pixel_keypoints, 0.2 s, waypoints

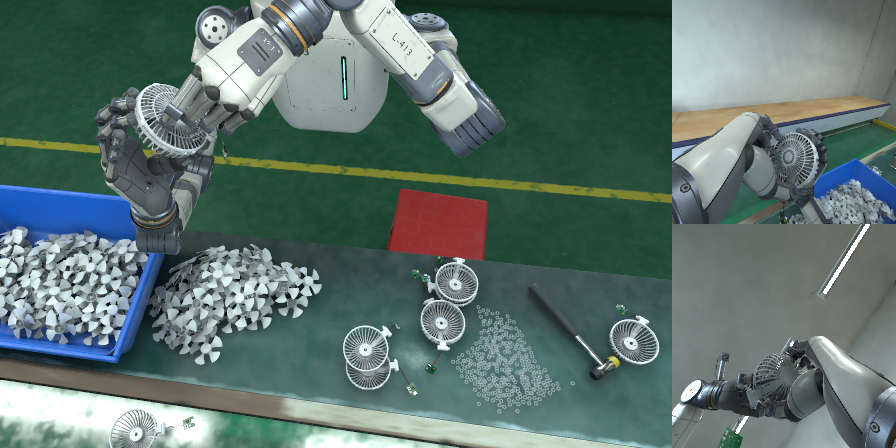R -199 -117 584, 72 -38 -57, -69 -45 -57, 78, tips 15 4 125, 20 98 125, 4 97 125, -12 89 122, -28 91 108. L -176 -131 561, -71 38 59, 26 -63 73, 36, tips 15 -11 116, 15 -81 115, 6 -44 74, -10 -40 66, -21 -39 59. Camera 1006, -5 -51 -86

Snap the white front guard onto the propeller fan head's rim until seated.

R286420500363381494302322508t503554486i499465499m501481499r501496500l500500500 L410234500359310503333346497t500500497i500499498m500500501r501500500l500500501
